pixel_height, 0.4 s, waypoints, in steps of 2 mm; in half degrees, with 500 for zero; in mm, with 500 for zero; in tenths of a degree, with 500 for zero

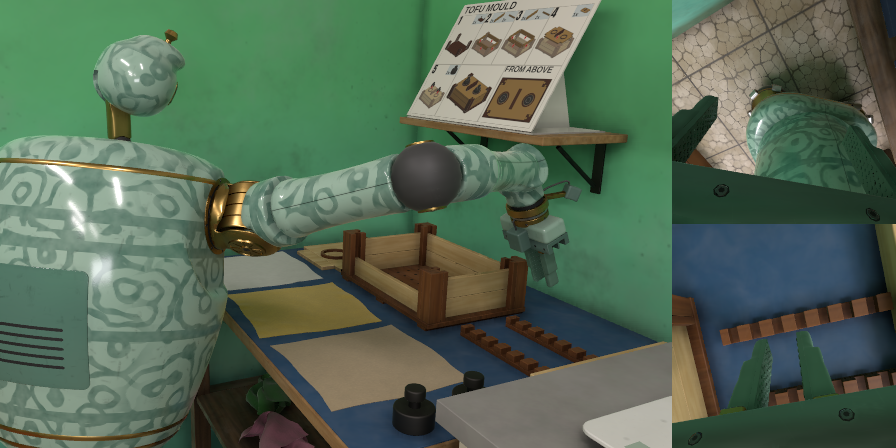R 379 350 1097, 35 92 17, 44 0 -90, 23. L -472 669 1302, 0 100 0, 97 0 -23, 110. Base. Camera 1307, 1 23 97, 100 -2 0

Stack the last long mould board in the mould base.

R627309470496500510500 L112375319500500500500 B500500500
